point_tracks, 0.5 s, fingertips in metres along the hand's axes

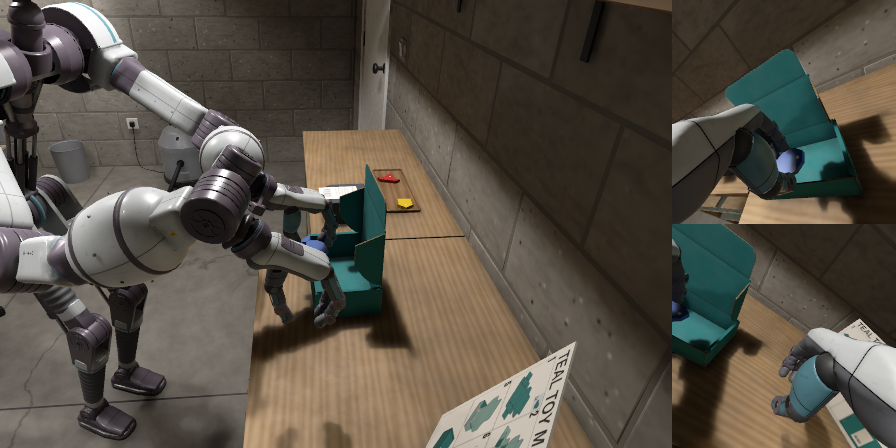R -56 151 796, 0 87 50, 100 -4 7, 35, tips 22 30 153, 30 86 154, 5 85 154. L -47 43 1041, 17 81 56, -87 39 -29, 35, tips 21 -29 153, 30 -87 155, 6 -81 154. Base. Camera 1568, 1 -86 -51
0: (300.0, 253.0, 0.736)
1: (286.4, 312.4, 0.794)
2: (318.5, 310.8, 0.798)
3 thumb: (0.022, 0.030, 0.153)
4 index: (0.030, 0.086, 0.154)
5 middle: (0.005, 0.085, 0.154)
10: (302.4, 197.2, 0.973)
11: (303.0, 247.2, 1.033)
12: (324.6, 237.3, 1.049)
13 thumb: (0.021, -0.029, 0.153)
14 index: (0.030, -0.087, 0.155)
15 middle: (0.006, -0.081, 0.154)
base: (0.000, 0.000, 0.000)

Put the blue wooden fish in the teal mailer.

0: (300.2, 252.7, 0.737)
1: (286.6, 312.1, 0.795)
2: (318.7, 310.4, 0.798)
10: (333.1, 221.5, 0.999)
11: (333.9, 272.5, 1.041)
12: (347.5, 265.1, 1.061)
13 thumb: (0.021, -0.042, 0.151)
14 index: (0.030, -0.079, 0.153)
15 middle: (0.007, -0.078, 0.154)
